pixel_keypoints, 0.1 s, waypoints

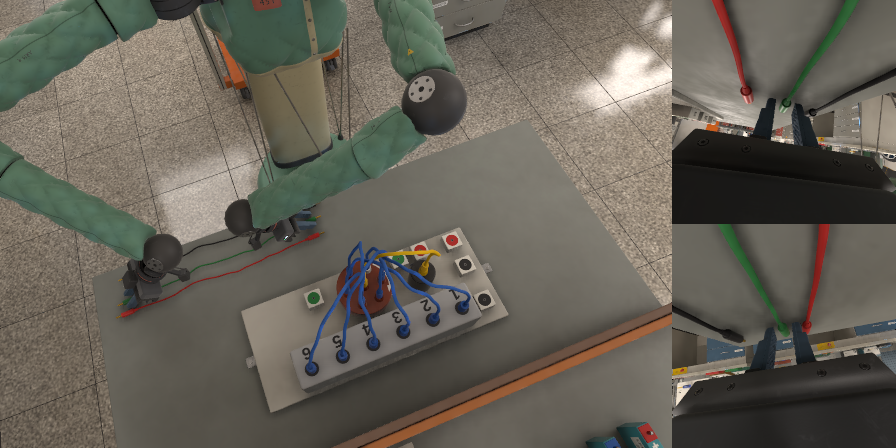R -519 187 1136, -60 58 55, 42 81 -41, 24. L -74 -11 1201, 68 1 73, -43 -81 41, 24. Base. Camera 1952, -6 -43 -90

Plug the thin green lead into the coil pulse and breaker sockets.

R313572500295603496296613505 L437491499470488496473497504 B500500501
